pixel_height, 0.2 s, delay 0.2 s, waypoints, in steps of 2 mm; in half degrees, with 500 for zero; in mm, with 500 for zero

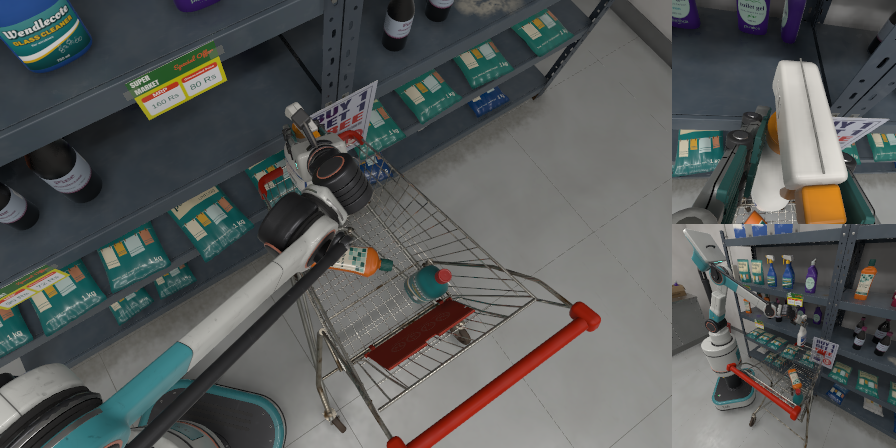R -31 806 470, -28 65 71, 93 0 36, 34. Camera 1844, 4 94 33, 100 -4 0

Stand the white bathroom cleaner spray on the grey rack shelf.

R289118525501485500468
